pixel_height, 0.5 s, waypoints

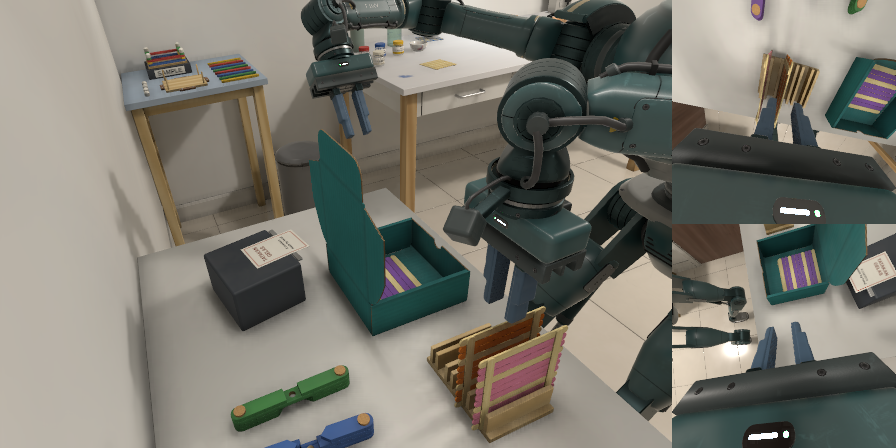R 14 305 759, 23 81 -55, -92 -1 -39, 22. L 151 344 359, -1 100 1, -41 -1 91, 22. Base. Camera 494, -4 55 83, 100 7 0

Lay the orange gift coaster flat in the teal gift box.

R356128189 L501323119500503499500 B500500500
